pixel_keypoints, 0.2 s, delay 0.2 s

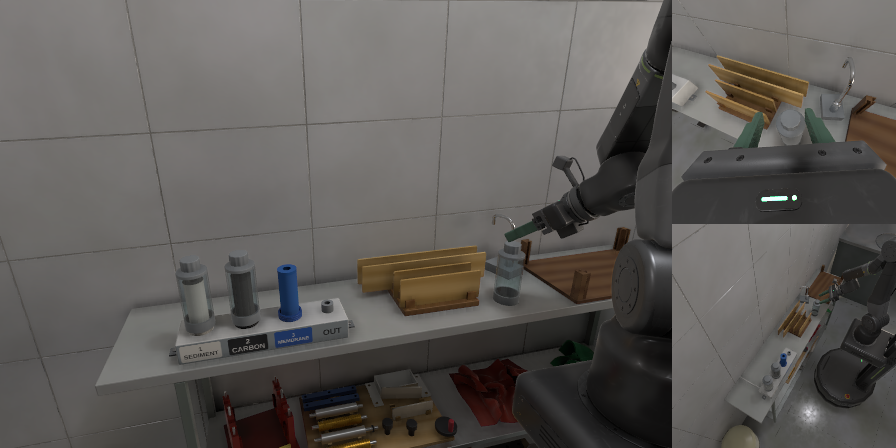R 395 17 862, -48 39 79, 78 -23 59, 59. Base. Camera 500, -3 -94 -34

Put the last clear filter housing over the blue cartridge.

R737478508675520508694507507
